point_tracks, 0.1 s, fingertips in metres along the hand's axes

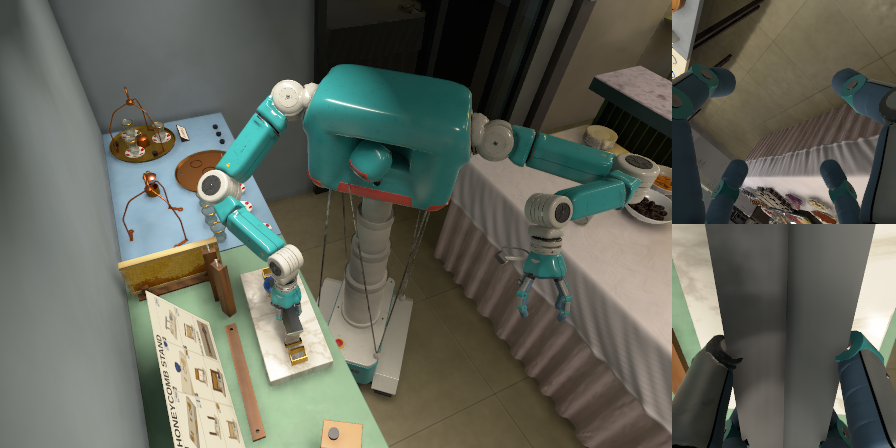R -142 257 1233, -7 76 65, 92 30 -26, 0, tips 0 -5 119, 9 0 118, 0 8 118, -7 0 118. L 446 181 940, 3 98 19, -37 -17 91, 82, tips 0 48 123, 48 0 123, 0 -47 123, -48 0 123. Base. Camera 1160, 4 -70 -71
0: (284.8, 285.4, 1.155)
1: (282.0, 312.4, 1.235)
2: (288.3, 314.9, 1.230)
3 thumb: (0.000, -0.005, 0.119)
4 index: (0.009, 0.000, 0.118)
5 middle: (0.000, 0.008, 0.118)
6 ring: (-0.007, 0.000, 0.118)
10: (544.3, 253.1, 0.917)
11: (523.0, 299.1, 0.986)
12: (560.8, 315.2, 0.893)
13 thumb: (0.000, 0.048, 0.123)
14 index: (0.048, 0.000, 0.123)
15 middle: (0.000, -0.047, 0.123)
16 ring: (-0.048, 0.000, 0.123)
base: (0.000, 0.000, 0.000)

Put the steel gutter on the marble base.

0: (284.4, 285.3, 1.157)
1: (282.0, 312.2, 1.237)
2: (288.3, 314.7, 1.232)
3 thumb: (0.000, 0.006, 0.112)
4 index: (-0.002, -0.004, 0.112)
5 middle: (-0.001, -0.004, 0.113)
6 ring: (0.008, -0.004, 0.108)
10: (544.3, 253.0, 0.917)
11: (523.0, 299.0, 0.986)
12: (560.8, 315.1, 0.893)
14 index: (0.049, 0.000, 0.123)
15 middle: (0.000, -0.048, 0.123)
base: (0.000, 0.000, -0.001)
